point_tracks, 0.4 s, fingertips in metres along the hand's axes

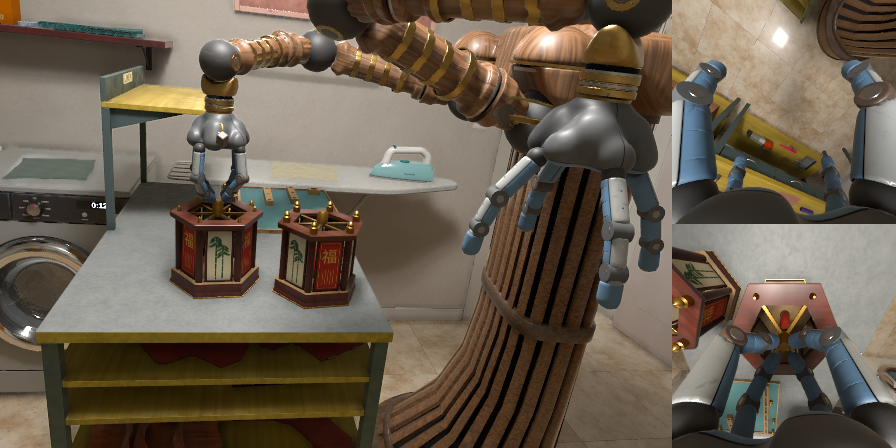R -260 -66 1119, -9 94 33, -87 -24 44, 24, tips 0 -22 176, 22 0 176, 0 22 177, -22 0 176. L 273 32 614, -11 94 33, -2 -33 94, 195, tips 0 110 179, 110 0 179, 0 -110 179, -110 0 179. Base. Camera 544, 10 -94 -33
0: (217.9, 139.1, 1.079)
1: (225.0, 195.4, 1.109)
2: (209.6, 191.1, 1.128)
3 thumb: (0.000, -0.022, 0.176)
4 index: (0.022, 0.000, 0.176)
5 middle: (0.000, 0.022, 0.177)
6 ring: (-0.022, 0.000, 0.176)
10: (587.7, 152.1, 0.575)
11: (527.0, 220.3, 0.716)
12: (607.7, 290.5, 0.513)
13 thumb: (0.000, 0.110, 0.179)
14 index: (0.110, 0.000, 0.179)
15 middle: (0.000, -0.110, 0.179)
16 ring: (-0.110, 0.000, 0.179)
base: (0.000, 0.000, 0.000)

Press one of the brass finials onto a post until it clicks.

0: (233.0, 120.8, 1.099)
1: (241.8, 176.6, 1.130)
2: (221.9, 172.4, 1.149)
3 thumb: (0.000, -0.026, 0.178)
4 index: (0.026, 0.000, 0.179)
5 middle: (0.000, 0.026, 0.179)
6 ring: (-0.026, 0.000, 0.178)
10: (587.9, 152.1, 0.575)
11: (527.2, 220.3, 0.716)
12: (608.0, 290.5, 0.513)
